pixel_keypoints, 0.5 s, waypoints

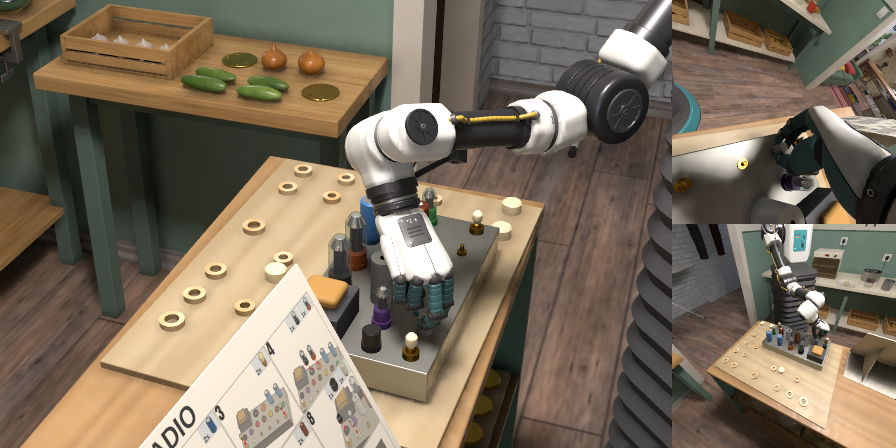R 113 113 1302, 0 84 54, 43 49 -76, 8, tips 14 35 124, 24 58 126, 6 59 126, -10 43 56, -22 42 51. Base. Camera 882, 0 -85 -53

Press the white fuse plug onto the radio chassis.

R592513500580618503595642498t501495501i500505500m500505500r500499502l500499501 B500500500
